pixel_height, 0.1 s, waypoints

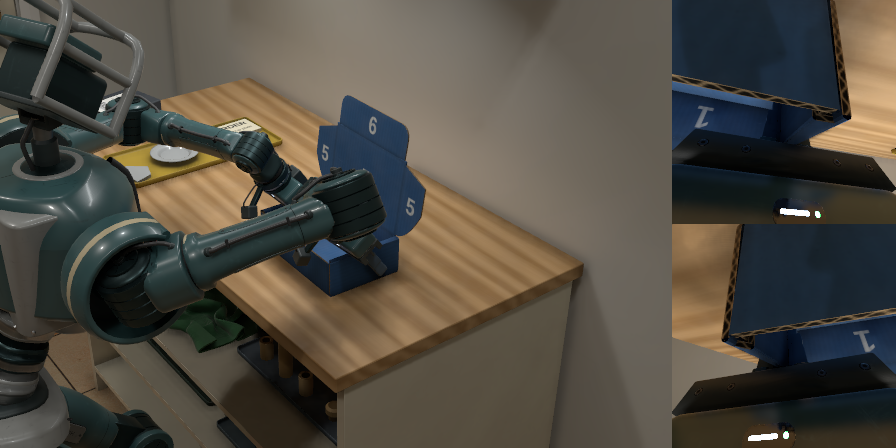R 70 936 1487, 51 81 30, -57 6 82, 11. L -56 941 1674, 46 83 31, -56 0 83, 9. Base. Camera 964, 0 50 87, 100 0 0

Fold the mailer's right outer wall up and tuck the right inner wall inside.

R377270017497501496497 L307220014500500499495 B500500500
